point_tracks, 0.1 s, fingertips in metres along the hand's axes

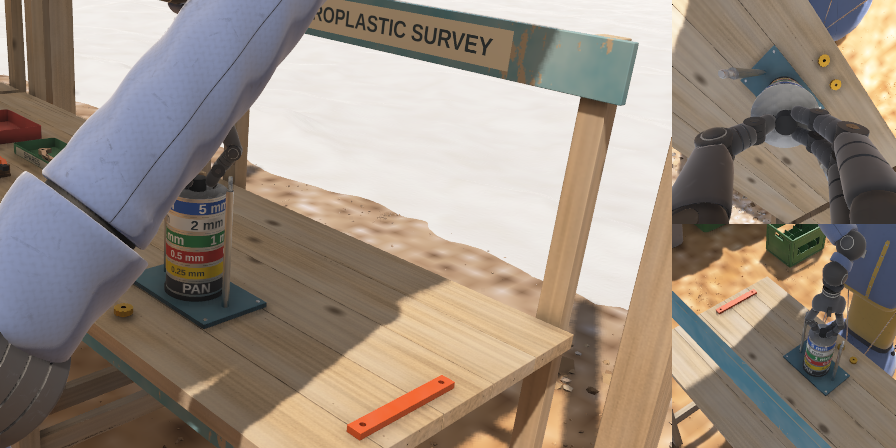R -235 -84 1347, -9 93 36, -100 -8 -4, 19, tips 0 -22 176, 15 18 177, -15 21 178. Base. Camera 652, 9 -93 -36
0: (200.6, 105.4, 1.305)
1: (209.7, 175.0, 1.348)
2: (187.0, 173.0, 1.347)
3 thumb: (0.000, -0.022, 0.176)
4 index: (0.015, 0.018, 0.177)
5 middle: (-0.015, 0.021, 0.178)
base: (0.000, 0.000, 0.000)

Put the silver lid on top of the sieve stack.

0: (200.7, 104.7, 1.304)
1: (209.9, 174.3, 1.348)
2: (187.0, 172.3, 1.346)
3 thumb: (0.000, -0.023, 0.176)
4 index: (0.015, 0.020, 0.177)
5 middle: (-0.015, 0.023, 0.178)
